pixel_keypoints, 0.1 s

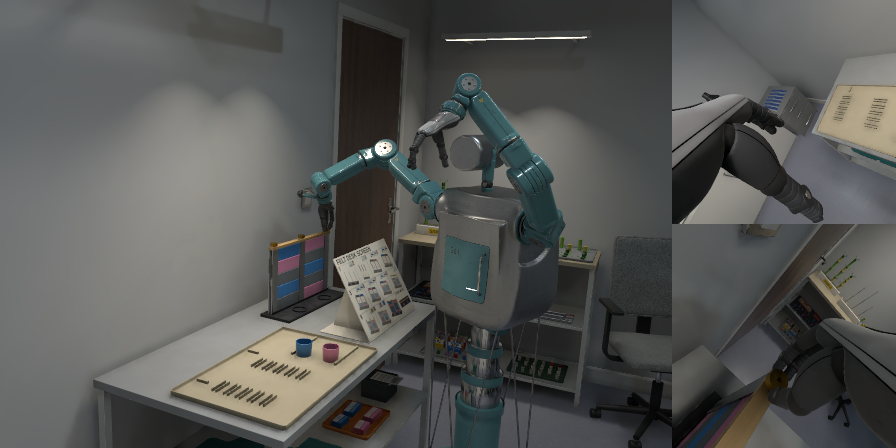R -44 15 2455, -4 98 18, 36 -15 92, 17, tips 10 30 123, 22 63 125, 4 62 125. L 244 -159 1568, -3 98 19, 84 -7 54, 96, tips 15 12 123, 21 -106 124, 4 -106 125. Base. Camera 750, 4 -98 -18

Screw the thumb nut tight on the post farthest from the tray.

R489461500487504503490503497t510526490i499484494m500491496 L594340500 B500500500
